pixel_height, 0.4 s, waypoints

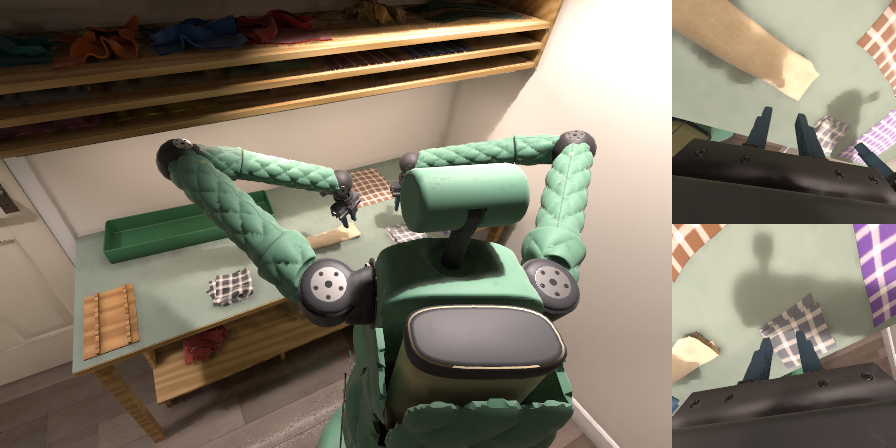R 305 938 1131, 0 100 0, 99 0 12, 33. L 92 932 1030, 23 96 14, 66 -26 71, 33. Base. Camera 1045, 3 68 74, 100 -4 0

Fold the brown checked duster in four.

R401203110501508499499 L349217115497491500500 B499500500
